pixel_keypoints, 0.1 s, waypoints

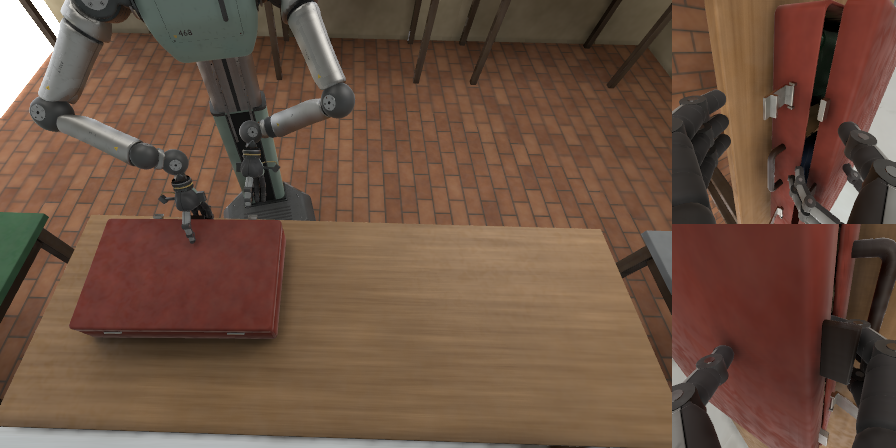R -457 17 1124, 11 87 49, 3 -49 87, 105, tips 0 -57 145, 23 42 147, 0 65 145, -23 55 147. L -293 -82 1192, -3 97 24, -2 24 -97, 102, tips 0 61 145, 23 -59 147, 0 -59 147, -23 -60 147. Base. Camera 1100, 1 -51 -86

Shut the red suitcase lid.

R352459512357520516371494507t500500500i500550486m500494501r500500500 L416413499412469495421460504t500500500i500500500m500500500r500500500 B500500500
